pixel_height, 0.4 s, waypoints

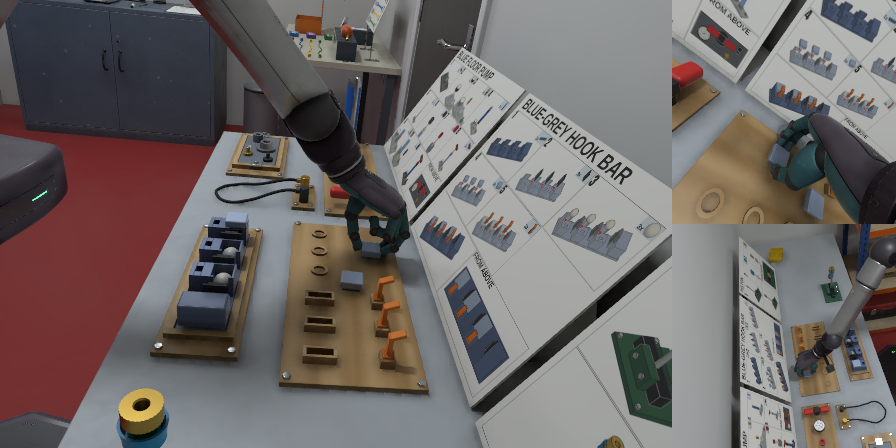R 100 403 708, 0 100 0, 100 0 3, 27, tips 15 25 124, 24 67 125, 6 67 125, -10 40 63, -21 39 57. Camera 424, 5 47 88, 99 -10 0

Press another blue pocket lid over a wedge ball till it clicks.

R364218067500500500485t502524492i498489497m499486495r500500496l500500497
